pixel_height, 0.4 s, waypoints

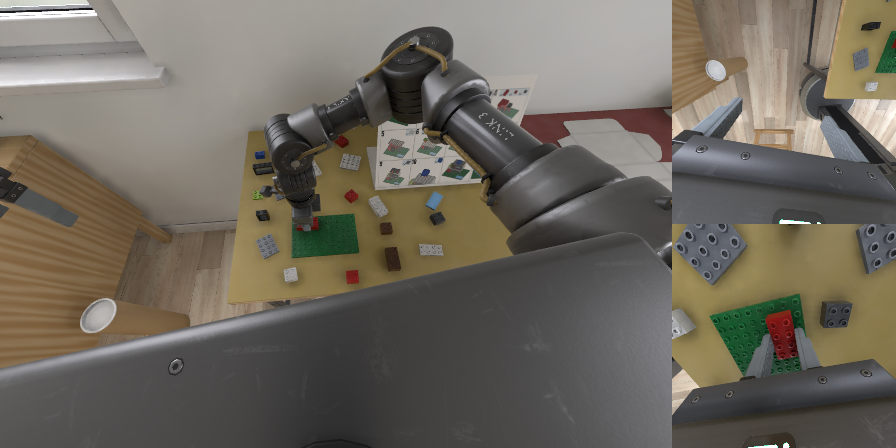R -84 590 315, 0 100 0, -8 0 100, 31. L -467 305 176, 0 100 0, 99 -1 -12, 110. Camera 625, 0 89 46, 100 0 0

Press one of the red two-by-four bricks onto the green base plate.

R306221030500500500486 L027212321
